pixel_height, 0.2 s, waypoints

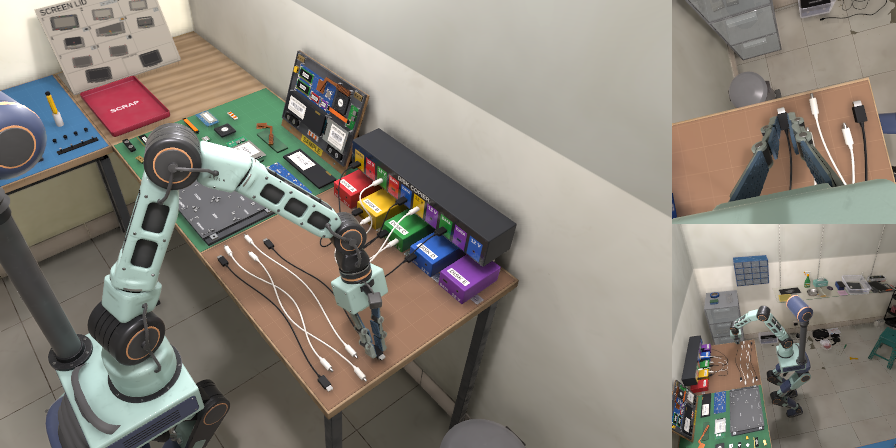R 70 1043 718, 22 94 -26, -78 0 -63, 16. Base. Camera 1082, -1 69 72, 100 1 0

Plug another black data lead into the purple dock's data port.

R378334060500482500484 B500500500
